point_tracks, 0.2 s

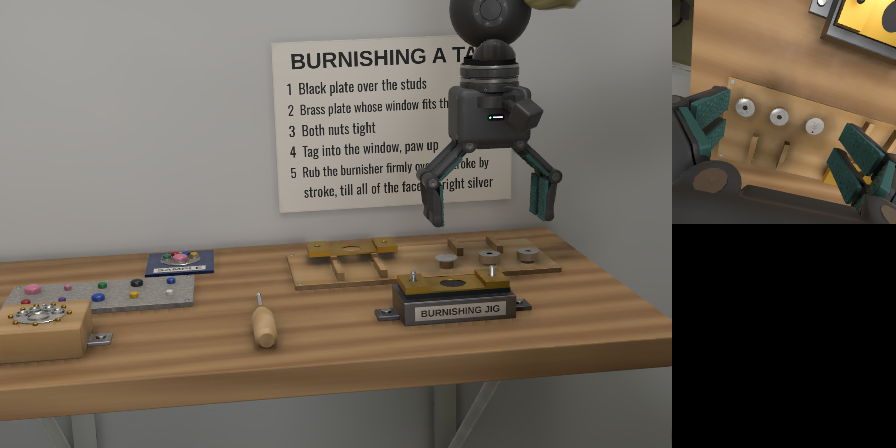R 170 -6 1123, 2 97 23, -99 5 -12, 111. Camera 334, -3 -97 -24
0: (488.0, 110.7, 1.095)
1: (543.3, 214.5, 1.130)
2: (429.6, 220.6, 1.115)

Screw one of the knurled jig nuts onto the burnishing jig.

0: (489.1, 115.6, 1.100)
1: (544.2, 218.3, 1.137)
2: (431.1, 224.8, 1.122)
